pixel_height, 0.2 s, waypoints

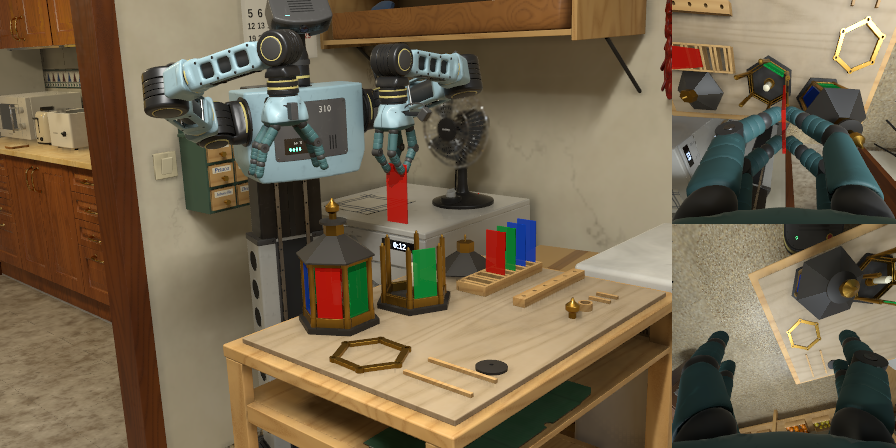R -105 243 1480, 0 100 0, 91 0 42, 112, tips 19 -66 131, 19 66 131, -19 66 131, -19 -66 131. L 112 282 1638, 0 100 1, -68 1 -74, 0, tips 19 7 131, 19 -8 131, -19 -7 131, -19 7 130. Base. Camera 616, -1 24 97, 100 6 0

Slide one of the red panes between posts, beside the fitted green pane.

R287165373500500500500 L388195273499499500500t500487494i500518491m500520489r500483491 B500500500
